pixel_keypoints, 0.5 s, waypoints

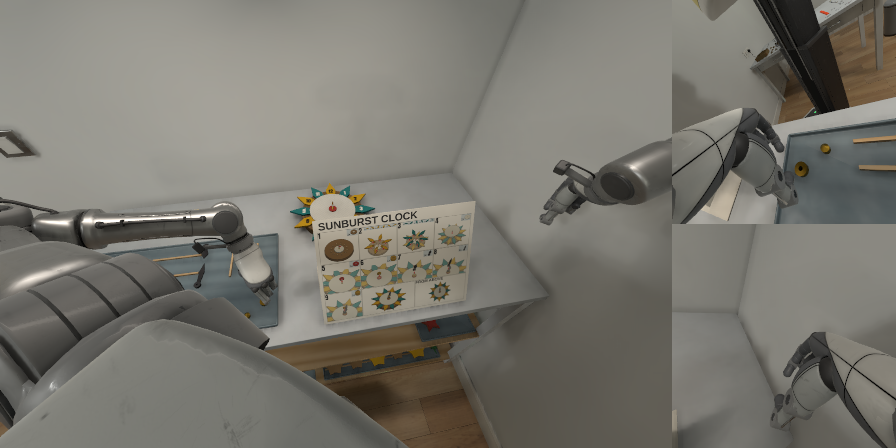R 514 -26 608, -11 59 80, 66 -56 50, 17, tips 16 28 122, 18 74 124, 7 47 80, -11 44 72. L -208 189 684, 0 66 75, -64 -58 50, 18, tips 16 -26 123, 17 -75 123, 6 -47 80, -11 -44 71. Base. Head 35 48. Camera 1548, 0 -66 -75

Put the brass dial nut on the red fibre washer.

R751429500704490497707476503t500501500i500499500m500501500r500500500 L418584564424606557432623552t500500500i500500500m500500500r500500500 B500500500 E500500
